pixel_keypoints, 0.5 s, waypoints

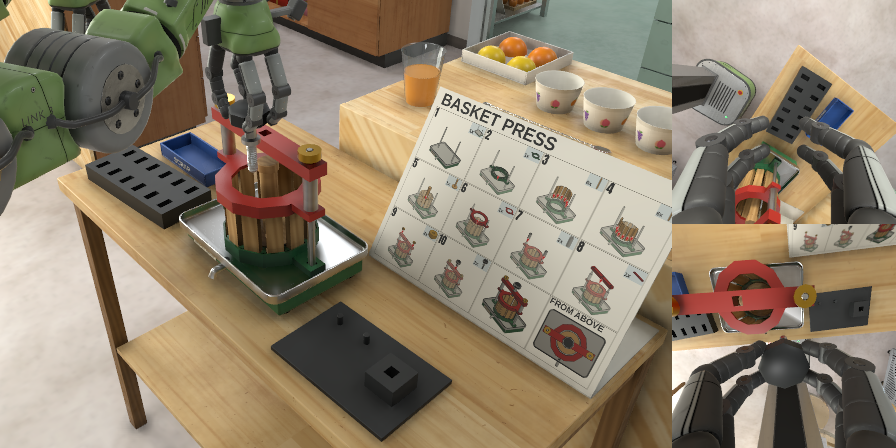R -114 -146 907, -1 82 58, 62 46 -64, 37, tips 19 -26 146, 18 27 146, -18 27 146, -18 -27 146. L -406 -276 1146, -1 82 58, 26 -56 79, 32, tips 18 24 147, 18 -24 146, -18 -24 147, -18 24 147. Base. Camera 728, 1 -81 -58

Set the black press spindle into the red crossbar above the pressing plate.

R414124554407241535435245566t499523491i500466486m501467486r501533487 L240144501263243499248258503t500500500i500500500m500500500r500500500 B500500500
